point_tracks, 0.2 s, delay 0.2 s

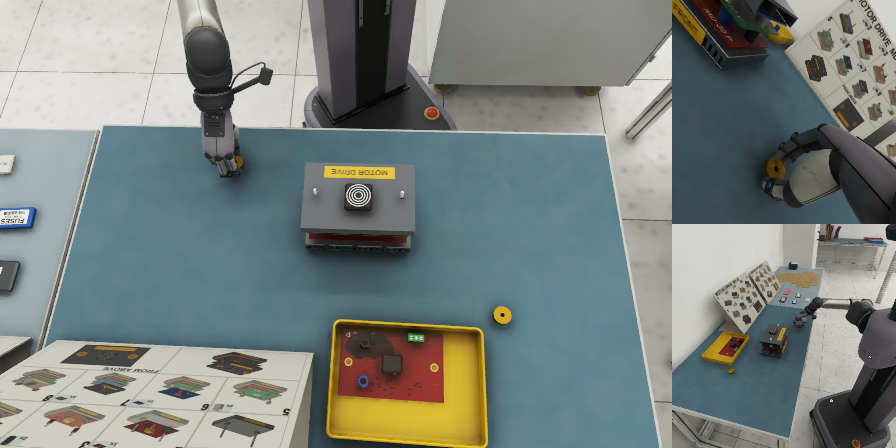R -184 -113 868, 5 37 93, -5 93 -36, 20, tips 13 22 104, 20 55 105, 5 54 105, -8 34 49. Base. Camera 775, -5 -36 -93
0: (215.4, 124.1, 0.756)
1: (235.4, 151.2, 0.875)
2: (232.5, 170.7, 0.860)
3: (0.013, 0.022, 0.104)
4: (0.020, 0.055, 0.105)
5: (0.005, 0.054, 0.105)
6: (-0.008, 0.034, 0.049)
base: (0.000, 0.000, 0.000)

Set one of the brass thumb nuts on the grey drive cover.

0: (208.2, 103.9, 0.697)
1: (228.4, 139.8, 0.813)
2: (229.9, 152.5, 0.804)
3: (0.014, 0.032, 0.101)
4: (0.019, 0.050, 0.104)
5: (0.005, 0.048, 0.103)
6: (-0.008, 0.035, 0.048)
